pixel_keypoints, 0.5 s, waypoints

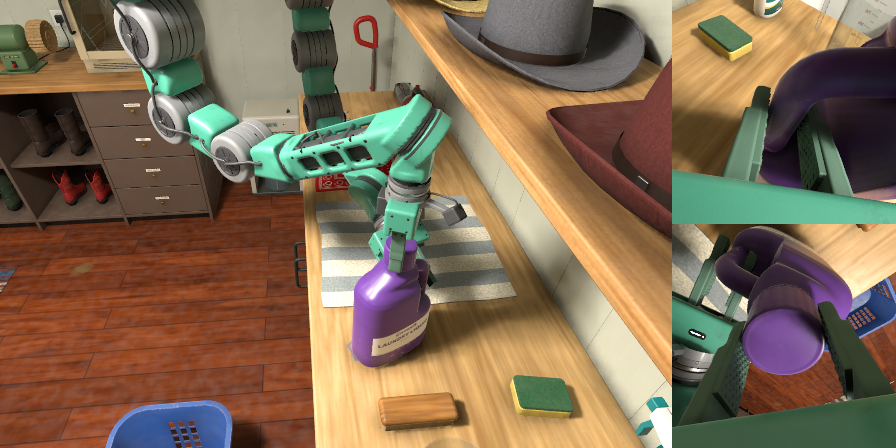R 111 55 751, 0 76 65, -31 61 -72, 56. L 177 127 834, 42 83 -37, -89 29 -35, 24. Base. Camera 1664, 0 -77 -64

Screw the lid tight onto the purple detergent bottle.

R569464501567527495556563507 L560518500582600501596591497 B500500500
